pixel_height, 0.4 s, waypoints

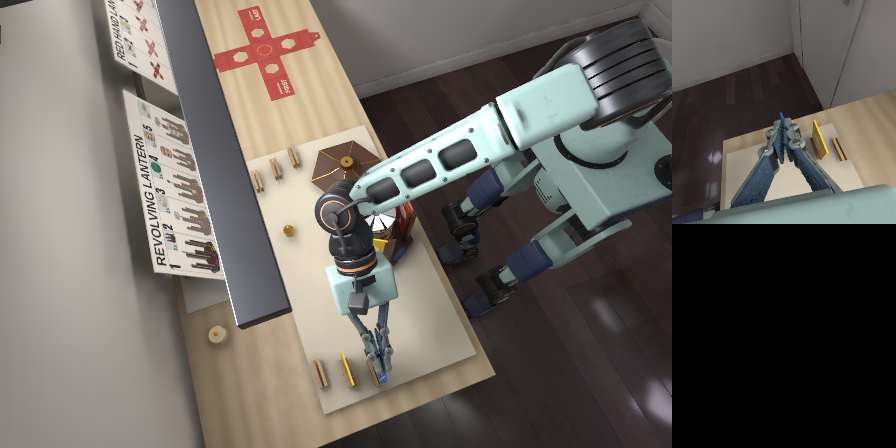R 57 713 74, 22 70 -68, -95 1 -30, 2. Base. Camera 893, -2 91 42, 100 3 0

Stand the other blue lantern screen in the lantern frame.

R395289272501553499499 B500500500
